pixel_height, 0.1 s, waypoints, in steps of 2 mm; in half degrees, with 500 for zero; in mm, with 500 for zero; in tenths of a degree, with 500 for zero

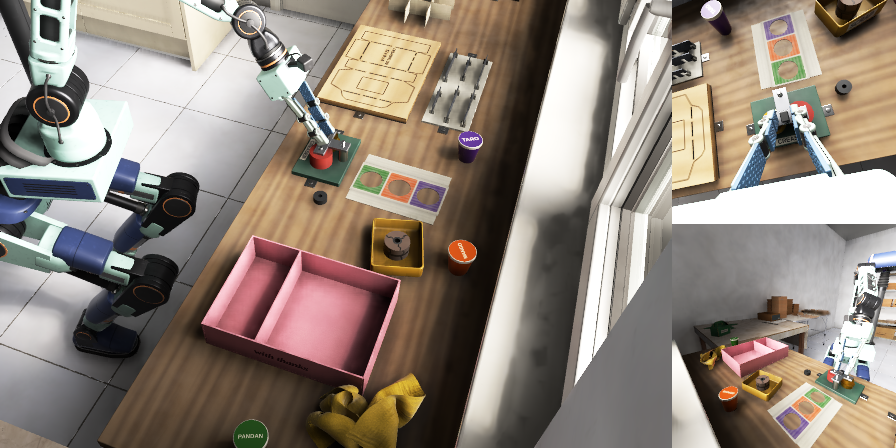R -12 934 1052, 52 83 -19, -35 0 -94, 24. Base. Camera 1732, 1 76 65, 100 -2 0

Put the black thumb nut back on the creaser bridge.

R321129400501500500502 B500500500
